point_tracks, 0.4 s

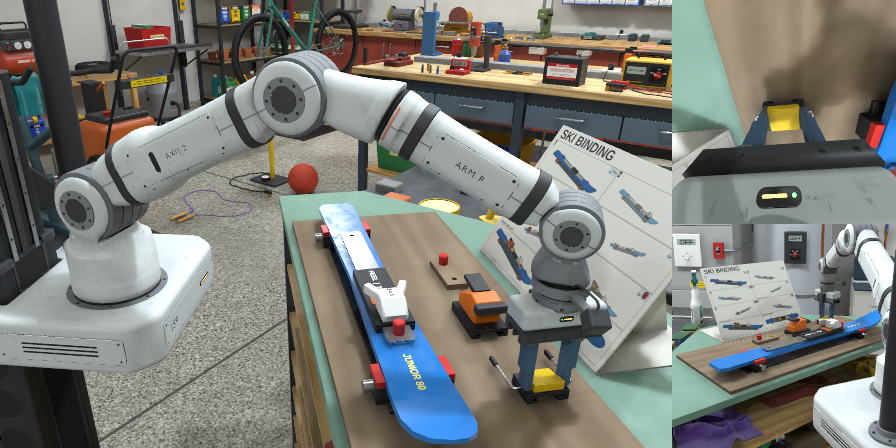R 280 205 755, 0 92 39, -99 7 -16, 43. Camera 1411, 0 -92 -40
0: (557.0, 298.6, 0.708)
1: (565.1, 373.2, 0.760)
2: (521.5, 378.6, 0.750)

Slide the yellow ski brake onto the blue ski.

0: (558.6, 278.6, 0.698)
1: (563.2, 355.9, 0.750)
2: (526.0, 360.3, 0.742)
